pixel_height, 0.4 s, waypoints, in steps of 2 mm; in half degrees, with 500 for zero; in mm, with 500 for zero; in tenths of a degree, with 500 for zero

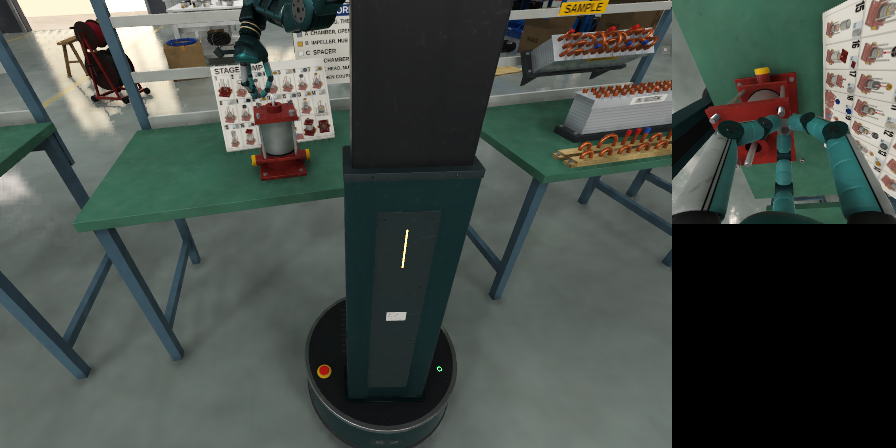R -257 314 1079, 1 100 0, 42 0 91, 12, tips 0 -13 152, 12 7 152, -13 8 152. Base. Camera 1328, -2 62 79, 100 3 0

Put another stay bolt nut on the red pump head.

R255094505500493501488t500510495i488492493m513492493 B500500500
